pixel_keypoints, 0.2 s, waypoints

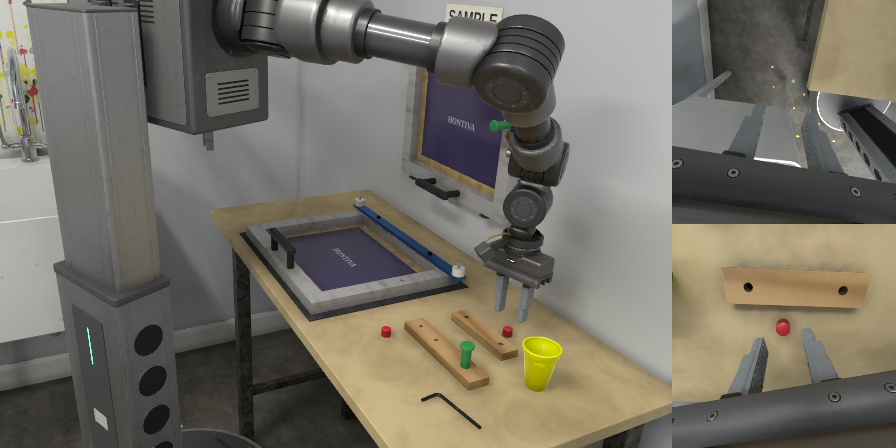R 321 157 1108, -3 93 37, -65 -31 70, 37. L -354 -223 1676, -3 93 38, 34 37 -87, 40. Base. Camera 602, 3 -93 -37

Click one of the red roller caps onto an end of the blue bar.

R681547503 L370314500374383500371375500 B500500501
